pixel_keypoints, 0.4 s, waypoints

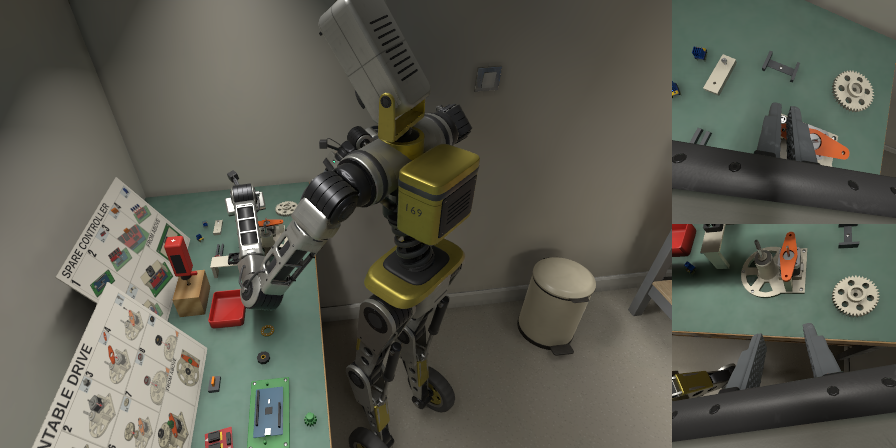R -52 -106 1386, -60 75 28, -34 -56 76, 42. L -284 -44 1379, -15 16 98, 96 -20 18, 8. Base. Camera 902, -6 -79 -61

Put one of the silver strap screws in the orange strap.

R505405500 L413475509417486508412488509
